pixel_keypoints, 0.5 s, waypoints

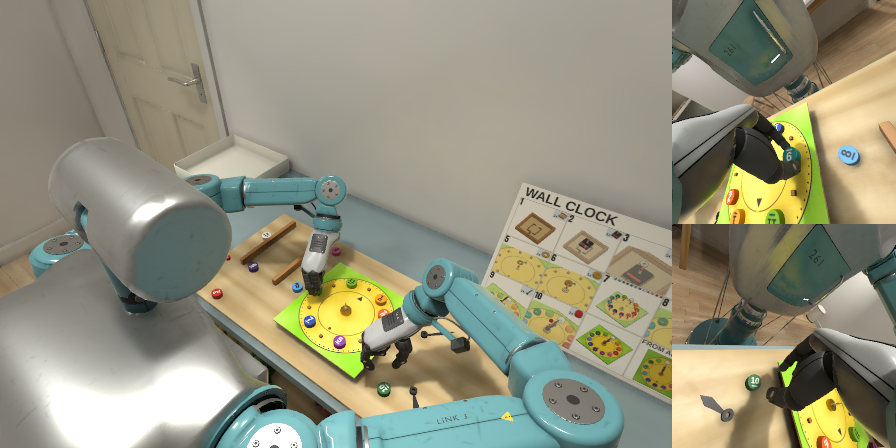R 89 263 820, 4 77 63, -100 6 -2, 18, tips 15 24 124, 15 71 126, 6 43 74. L -44 141 995, 4 78 63, 28 -61 74, 11, tips 15 -28 124, 15 -63 125, 7 -45 63. Base. Camera 801, -4 -78 -62

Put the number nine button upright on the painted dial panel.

R549658485554715489538721483t500500500i500500500m500500500 L476533500481587496479595504t501486496i502512496m500500500 B500500500
